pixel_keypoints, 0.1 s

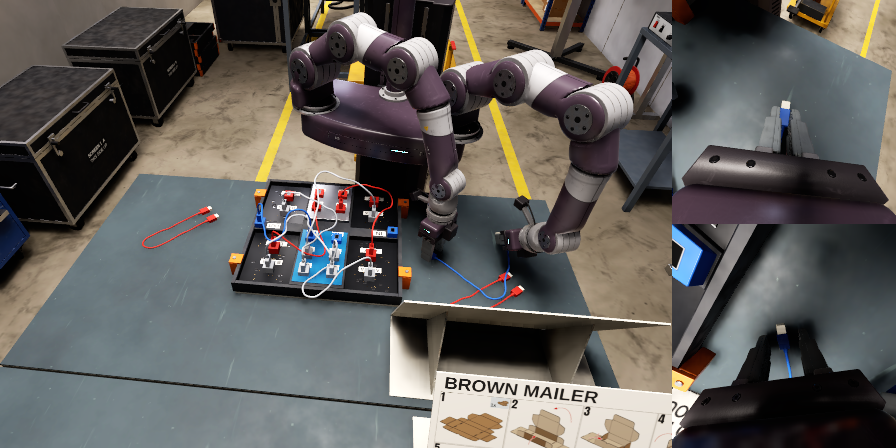R 254 71 1108, 1 72 69, 70 -49 51, 41. L 443 38 1110, -13 4 99, 98 -13 13, 14. Base. Camera 837, 0 -72 -69

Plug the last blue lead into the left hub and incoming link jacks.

R602491503588550503601531503 L692519500669519499661521501 B500500500
